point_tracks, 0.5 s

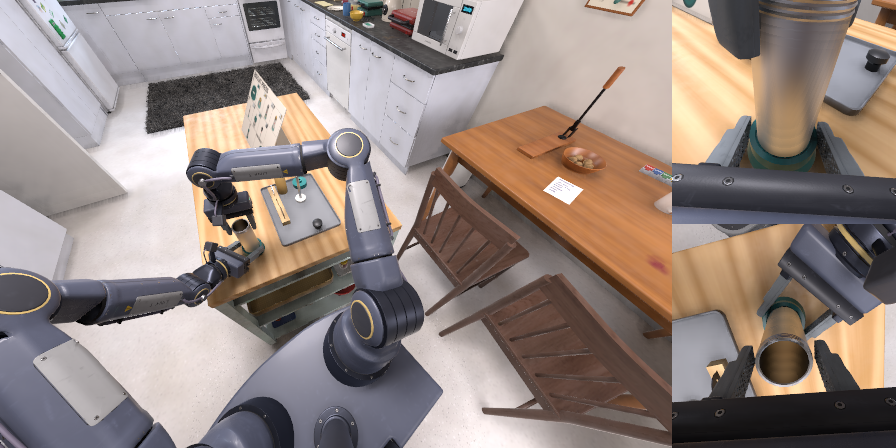R -284 11 674, 0 59 80, -95 24 -18, 60. L -286 73 755, 39 -43 82, 91 35 -25, 65. Base. Camera 680, 0 -59 -81
0: (224.8, 199.5, 0.578)
1: (254.0, 223.4, 0.681)
2: (226.6, 229.9, 0.667)
10: (221.8, 265.3, 0.657)
11: (260.7, 249.3, 0.745)
12: (240.2, 240.0, 0.766)
base: (0.000, 0.000, 0.000)

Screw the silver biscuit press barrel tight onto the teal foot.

0: (224.3, 199.4, 0.577)
1: (247.7, 216.8, 0.696)
2: (232.1, 237.1, 0.651)
10: (221.7, 265.4, 0.657)
11: (259.4, 248.8, 0.745)
12: (241.2, 240.5, 0.764)
